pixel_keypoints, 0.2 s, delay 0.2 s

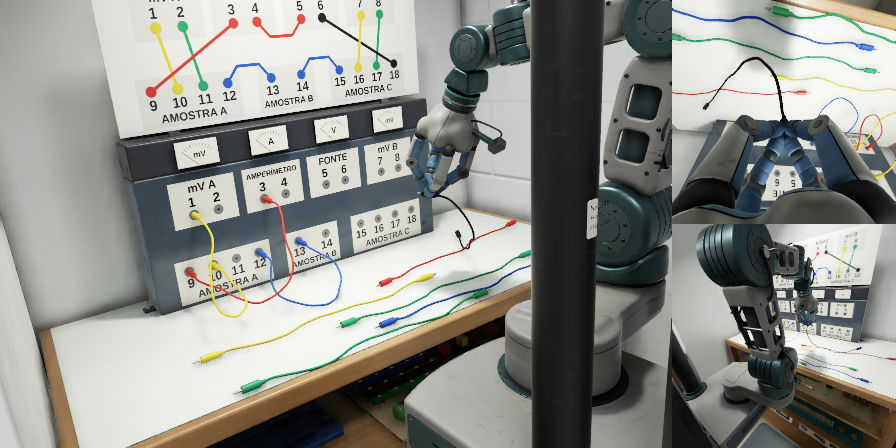R 176 -74 1027, -20 79 58, -98 -21 -5, 3, tips 0 -13 157, 13 0 158, 0 9 156, -10 0 156. Base. Camera 441, -10 -95 -28

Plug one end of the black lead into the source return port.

R590351537577434537568431538t500512494i482500490m500487493r514500492 B500500500
